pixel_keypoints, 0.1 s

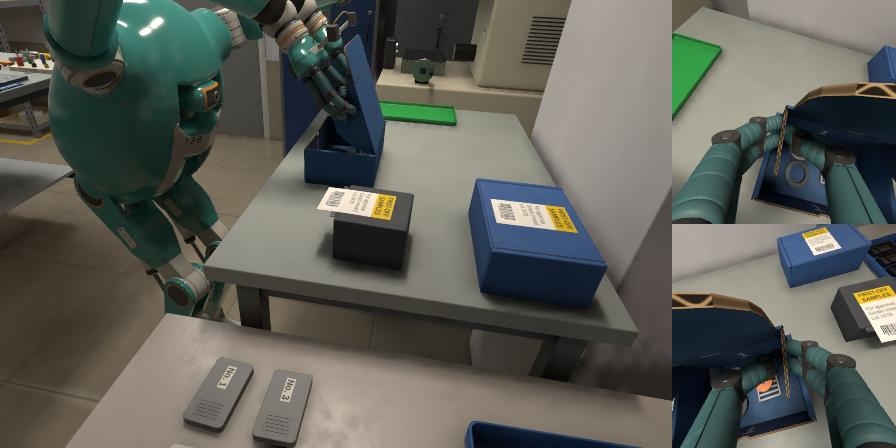R 21 -221 788, 62 75 23, -39 55 -74, 0, tips 0 -6 145, 12 8 146, -12 9 147. L 59 -324 945, 66 66 35, 2 46 -89, 0, tips 0 5 145, 12 -8 146, -12 -11 146. Base. Camera 1246, 3 -84 -54

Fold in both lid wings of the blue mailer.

R465263515511330508507336508t500515491i500482491m500486494 L486238511524297503523295503t500484491i500517492m500514494 B500500500
